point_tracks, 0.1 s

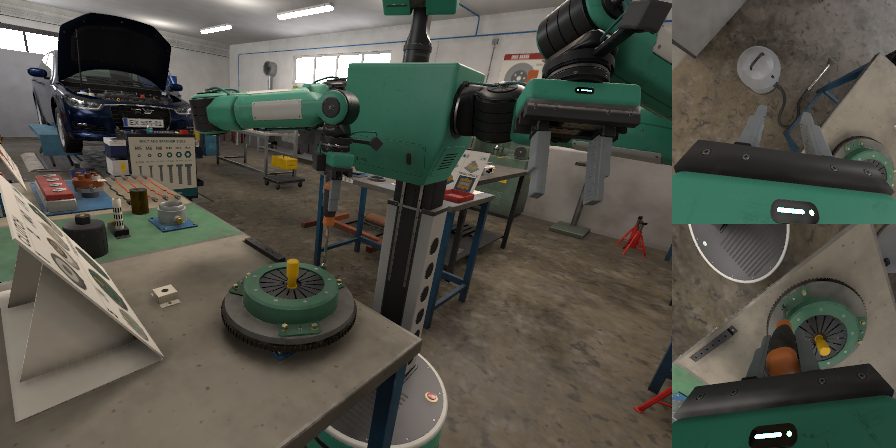R -14 -47 763, -10 94 33, 34 34 -88, 29. L 256 -39 370, -20 97 -16, -96 -16 22, 45. Base. Camera 445, 9 -94 -33
0: (334.1, 149.7, 0.724)
1: (325.8, 199.5, 0.785)
2: (332.6, 205.6, 0.742)
10: (573.4, 91.2, 0.389)
11: (532.0, 184.4, 0.377)
12: (596.9, 192.7, 0.363)
base: (0.000, 0.000, 0.000)

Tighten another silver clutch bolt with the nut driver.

0: (334.3, 149.6, 0.724)
1: (330.1, 201.3, 0.772)
2: (328.9, 203.6, 0.753)
10: (573.3, 91.2, 0.389)
11: (531.9, 184.4, 0.377)
12: (596.8, 192.7, 0.363)
